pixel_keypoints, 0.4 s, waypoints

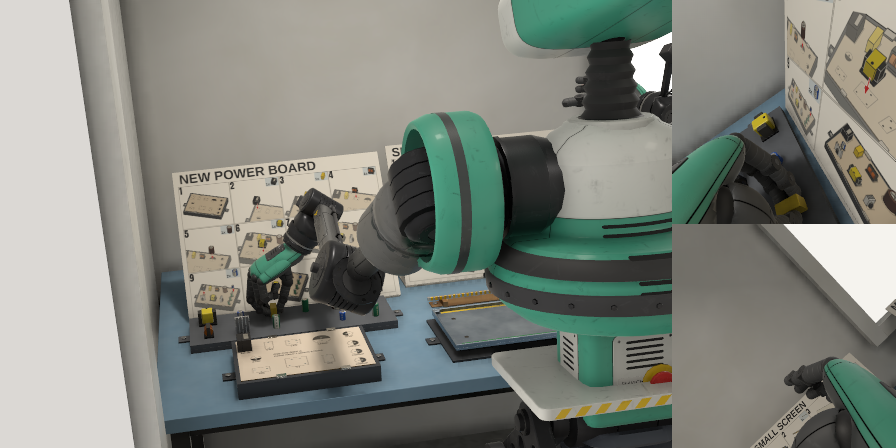R 423 -231 1607, -90 -3 44, 41 -41 81, 96, tips 15 -12 123, 21 106 124, 4 106 125, -13 107 122, -28 104 102. L -121 157 1729, 5 92 39, 98 -12 14, 8, tips 15 -33 124, 24 -56 126, 6 -57 125, -10 -40 65, -21 -39 58. Base. Camera 1505, -6 -95 -31

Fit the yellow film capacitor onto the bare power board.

R808300499730318499743289499 L429524495440610495429611496t501488497i498508498m500505498r500500496l501499496 B500500500
